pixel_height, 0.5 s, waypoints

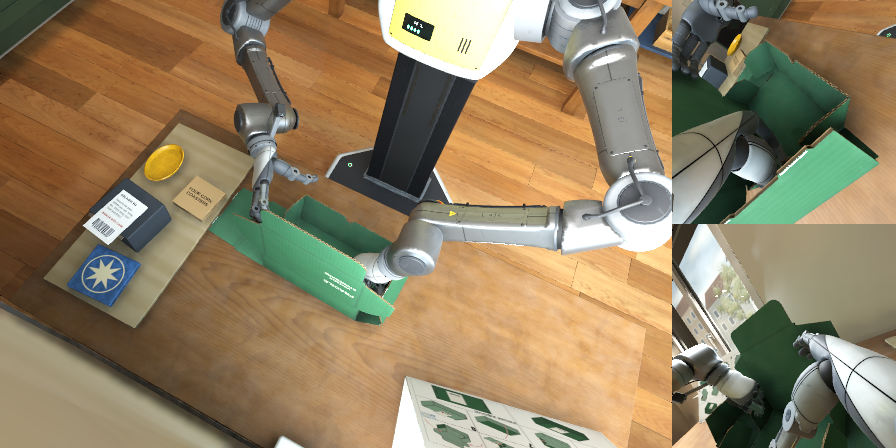R -2 836 480, 79 30 -54, -48 -24 -84, 104, tips 6 -38 115, 25 142 112, 6 136 115, -12 138 112. L 153 939 320, 14 93 -35, 83 -30 -47, 0, tips 19 -44 122, 19 -59 123, 7 -48 68, -11 -47 60. Base. Camera 989, 8 88 46, 100 -9 0

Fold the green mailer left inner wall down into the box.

R304205118500501500500t501510510i500487512m500492511r501491509 L368293045500500498501t503472484i506526482m500500500r500500500 B500500500
